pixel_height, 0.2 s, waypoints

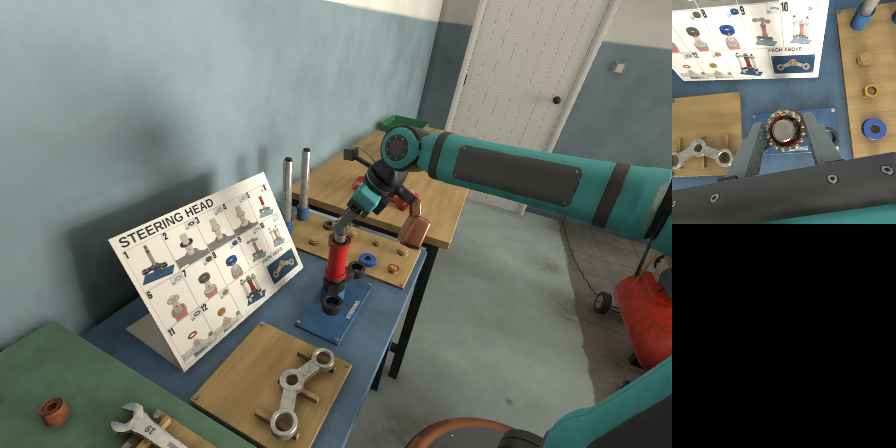R 57 399 661, -46 87 16, 31 0 95, 44. Camera 642, 6 52 85, 99 -11 0

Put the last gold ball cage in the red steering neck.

R340232212500501500490
